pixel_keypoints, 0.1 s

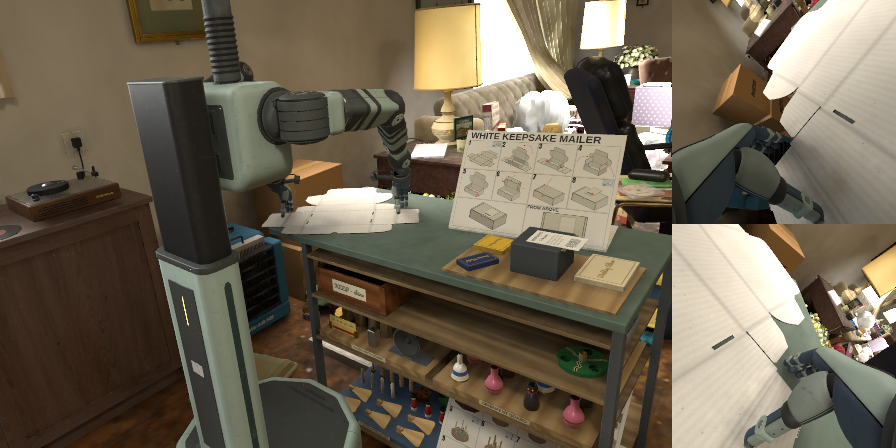R 208 -53 1662, 7 97 24, 15 -25 96, 81, tips 13 -10 103, 18 89 104, 4 88 105, -11 90 102. L -169 -43 1725, 6 97 23, -16 24 -96, 81, tips 13 10 103, 18 -89 104, 3 -89 105, -11 -90 102. Base. Camera 1283, -9 -93 -35

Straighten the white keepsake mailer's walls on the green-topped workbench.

R559424497560483495561474496t500500500m499503500 L447429496446486496454476496 B500500500
